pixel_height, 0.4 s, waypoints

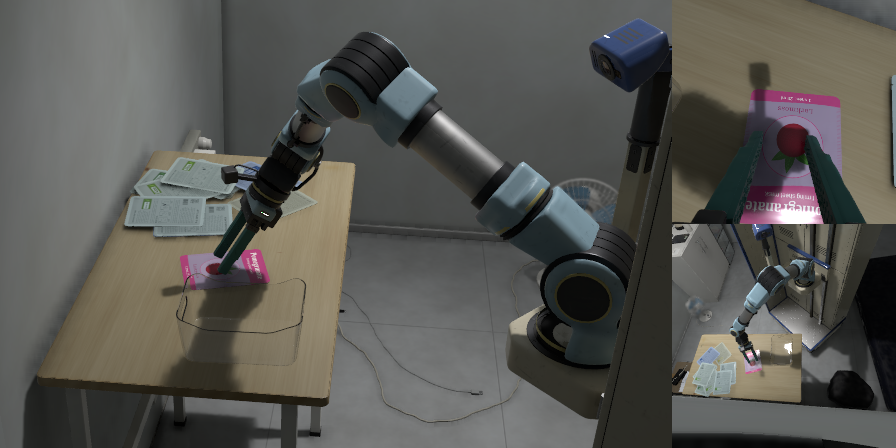R -166 935 1490, -52 85 -13, -23 0 97, 44. Camera 965, 2 50 87, 100 -4 0

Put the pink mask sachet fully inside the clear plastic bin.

R224261022
